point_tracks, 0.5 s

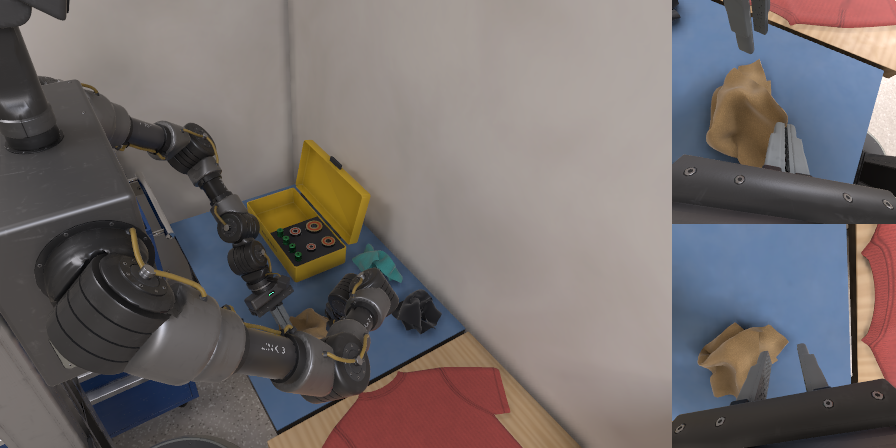R 17 291 1211, -6 66 75, 54 66 -53, 34. L -125 261 1244, 43 86 28, -71 51 -49, 2. Base. Camera 1072, 3 -76 -65
0: (345.5, 315.4, 1.121)
1: (335.9, 331.9, 1.226)
2: (347.9, 349.1, 1.197)
10: (263.6, 286.8, 1.211)
11: (282.6, 328.2, 1.238)
12: (289.0, 323.0, 1.249)
base: (0.000, 0.000, 0.000)

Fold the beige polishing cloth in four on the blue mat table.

0: (344.8, 314.9, 1.127)
1: (336.0, 331.4, 1.232)
2: (347.3, 348.8, 1.202)
10: (262.0, 285.4, 1.216)
11: (282.0, 326.9, 1.239)
12: (288.1, 322.2, 1.248)
